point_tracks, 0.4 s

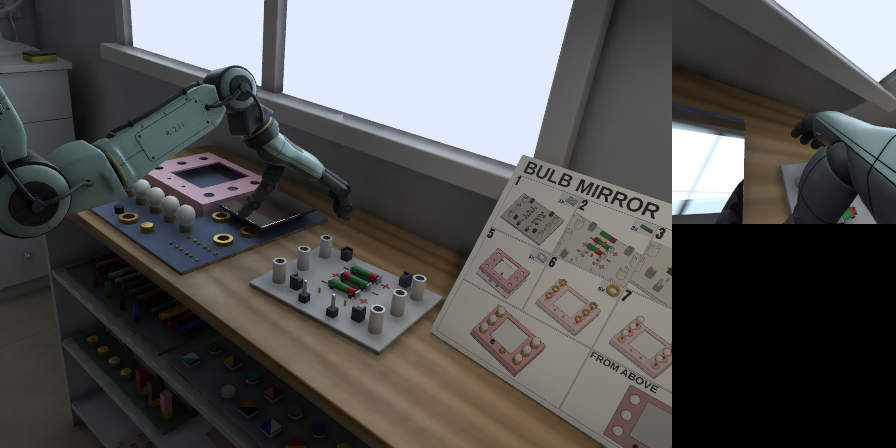R -79 -18 1030, -10 90 42, 96 -3 28, 115, tips 20 -34 136, 27 144 136, 5 145 136, -16 147 131. Base. Camera 498, 9 -90 -43
0: (296.9, 151.6, 0.980)
1: (256.2, 214.1, 1.012)
2: (327.5, 212.5, 1.049)
3: (0.020, -0.034, 0.136)
4: (0.027, 0.144, 0.136)
5: (0.005, 0.145, 0.136)
6: (-0.016, 0.147, 0.131)
base: (0.000, 0.000, 0.000)

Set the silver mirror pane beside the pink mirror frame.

0: (281.9, 140.3, 1.025)
1: (246.4, 204.6, 1.041)
2: (308.8, 195.4, 1.111)
4: (0.027, 0.145, 0.135)
5: (0.005, 0.146, 0.136)
6: (-0.016, 0.147, 0.132)
base: (0.000, 0.000, -0.001)
